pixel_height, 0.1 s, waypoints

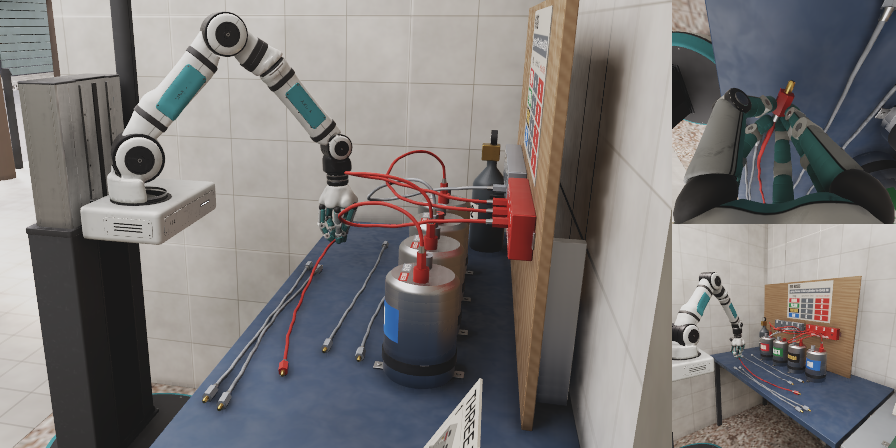R 13 562 1702, 4 100 -1, 53 -4 -85, 9, tips 0 -27 146, 11 -3 152, 3 2 149, -6 4 150, -19 -10 148. Base. Camera 635, 0 29 96, 100 0 0

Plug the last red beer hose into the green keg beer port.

R339236073500500500513t500516492i465510477m483479482r521476480l524512484 B500500500
